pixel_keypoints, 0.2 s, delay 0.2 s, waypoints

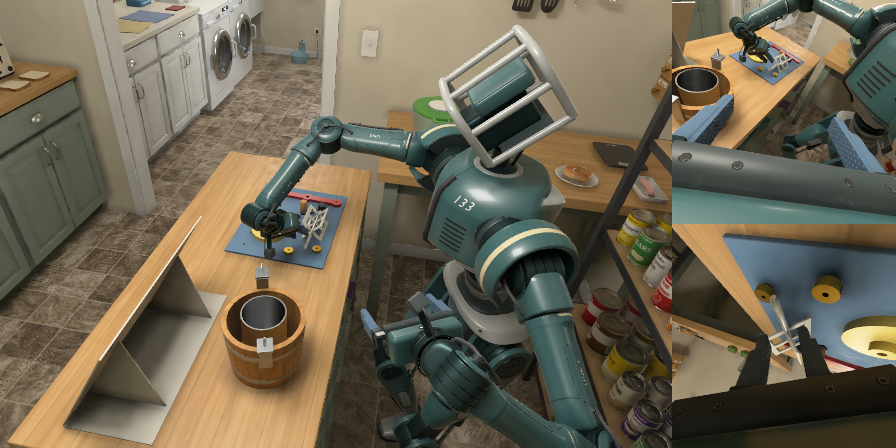R -111 27 1355, 47 22 86, -87 26 41, 32. L 109 147 782, -25 -27 93, 96 -18 20, 110. Base. Camera 1772, 6 -80 -60

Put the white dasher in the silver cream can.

R441501504470511504456517504 L592680500 B500500500
